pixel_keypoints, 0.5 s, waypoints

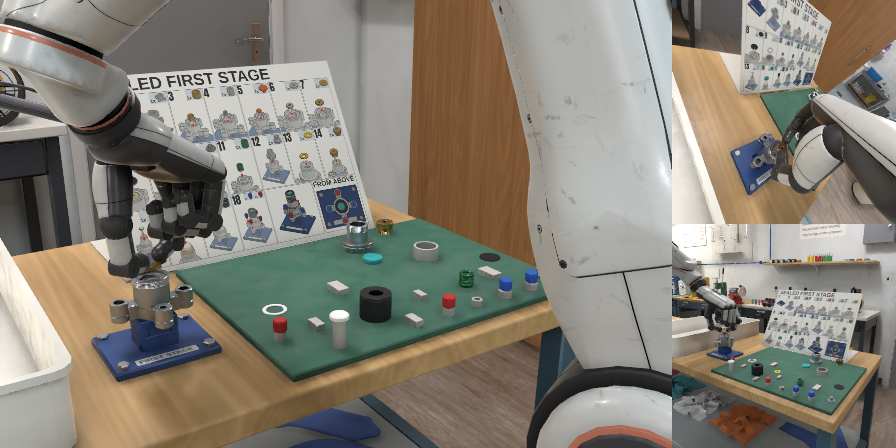R -200 50 806, -1 95 33, 39 -30 87, 5, tips 25 47 155, 25 84 157, 9 63 96, -14 59 85, -30 57 77. Base. Camera 406, 0 -95 -32

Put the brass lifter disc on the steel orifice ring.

R310421504313582507324573502t500502499i500498499m500500500r500500499l500500500 B500501500
